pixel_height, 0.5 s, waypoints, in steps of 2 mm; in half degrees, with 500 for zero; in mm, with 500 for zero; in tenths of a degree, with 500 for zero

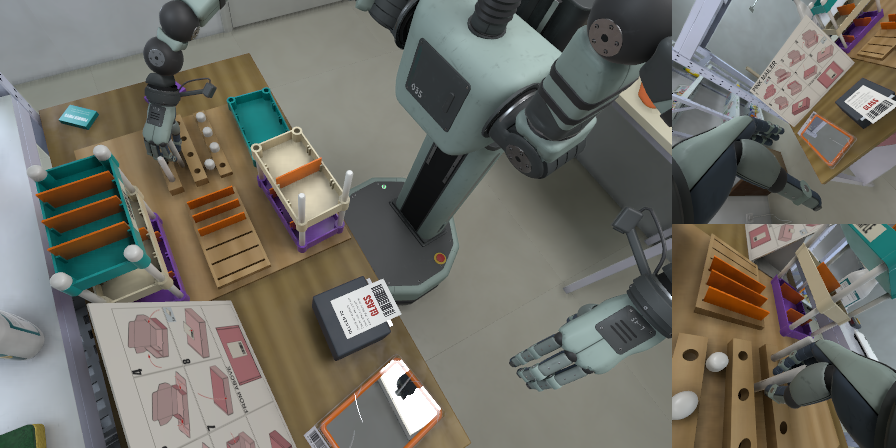R -304 711 510, 1 100 1, -31 1 -95, 14, tips 13 26 105, 18 52 106, 3 54 106, -10 54 102. L 299 458 71, 0 100 0, 84 0 54, 81, tips 13 10 103, 18 -89 104, 3 -89 105, -11 -90 102. Base. Camera 1576, 7 90 44, 100 -8 0

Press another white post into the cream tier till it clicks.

R176156423500500500486t499504499i500495499m500492500r500491500 L547342559 B500500500
